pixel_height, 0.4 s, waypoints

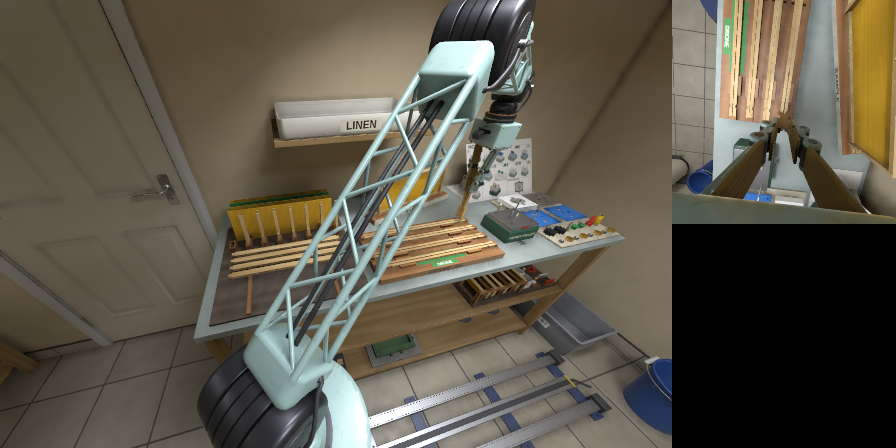R 541 415 806, 0 100 0, -25 0 97, 21. Base. Head -106 37. Camera 629, 0 60 80, 100 0 0

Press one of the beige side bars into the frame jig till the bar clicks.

R470186206500500500490 B500500500
